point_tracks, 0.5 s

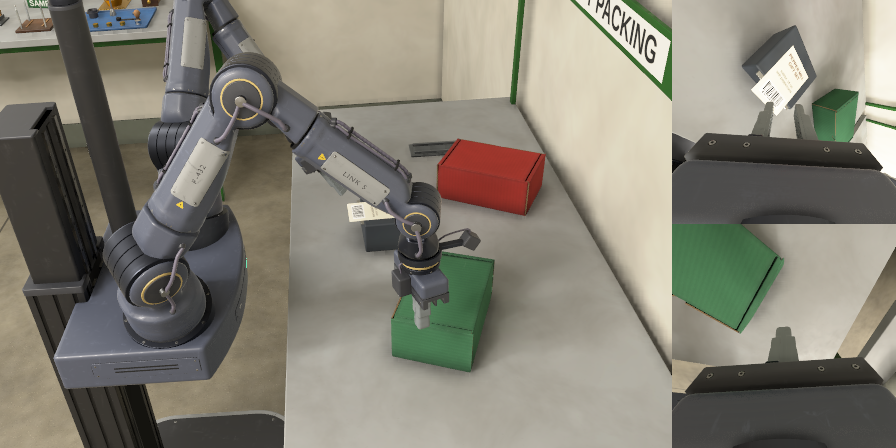R 146 163 1217, 9 82 56, 35 50 -79, 0. L 22 -84 1626, 62 75 24, 57 -22 -79, 30. Base. Camera 986, -6 -83 -56
0: (419.2, 263.0, 1.150)
1: (418.5, 315.3, 1.225)
2: (423.7, 322.5, 1.209)
10: (311.5, 145.1, 1.597)
11: (351.1, 183.1, 1.606)
12: (338.5, 188.8, 1.646)
base: (0.000, 0.000, 0.000)

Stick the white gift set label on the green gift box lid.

0: (439.0, 255.0, 1.165)
1: (434.2, 307.2, 1.241)
2: (440.7, 314.3, 1.225)
10: (289.0, 157.0, 1.618)
11: (338.0, 180.2, 1.628)
12: (325.8, 194.4, 1.655)
